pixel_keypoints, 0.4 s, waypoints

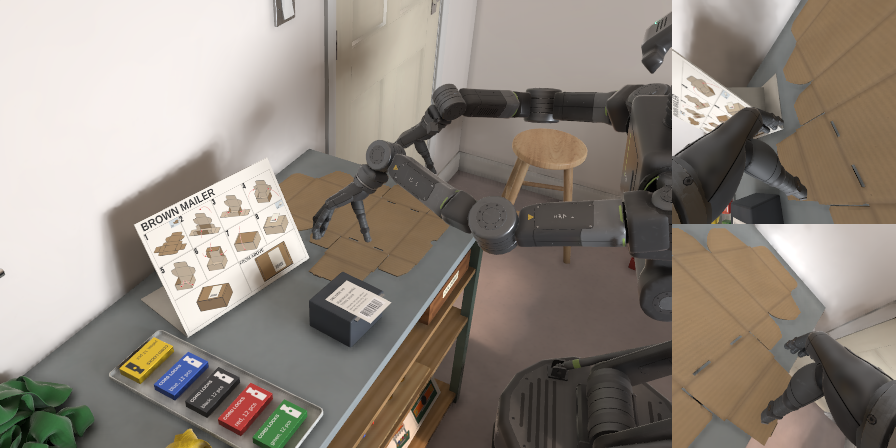R 206 -150 1884, 12 83 55, -93 -11 36, 96, tips 15 -12 123, 21 106 124, 4 106 125, -13 107 122, -28 104 102. L 18 26 1640, 0 97 26, 94 9 -32, 96, tips 15 12 123, 21 -106 124, 4 -106 125, -13 -107 122, -28 -104 102. Base. Camera 1831, 0 -81 -59

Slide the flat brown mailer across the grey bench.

R573380510596441510555435510t500500500r500500500 L511464514533540513488533514 B500499500
